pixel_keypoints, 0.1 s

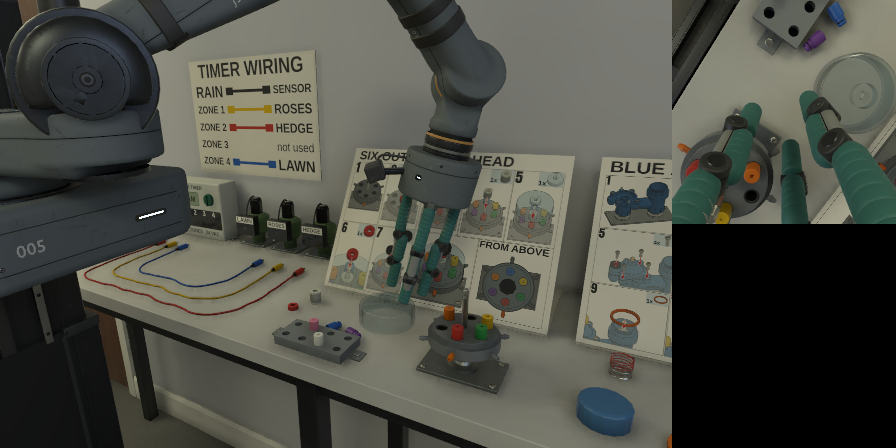R 105 91 670, -20 92 33, -70 -37 61, 39. Base. Camera 388, -4 -96 -28

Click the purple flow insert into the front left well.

R583478522571606500553579521
